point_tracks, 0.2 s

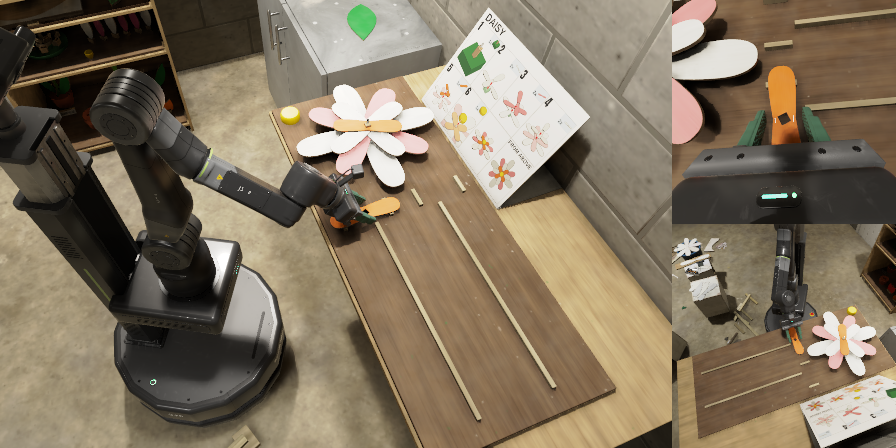R 70 -34 1250, 61 23 76, 36 78 -52, 52. Base. Camera 1873, 1 -56 -83
0: (333.5, 195.3, 1.158)
1: (358.2, 197.5, 1.269)
2: (369.8, 220.3, 1.231)
base: (0.000, 0.000, 0.000)

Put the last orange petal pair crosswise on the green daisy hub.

0: (334.1, 195.5, 1.161)
1: (358.8, 197.7, 1.271)
2: (370.4, 220.5, 1.234)
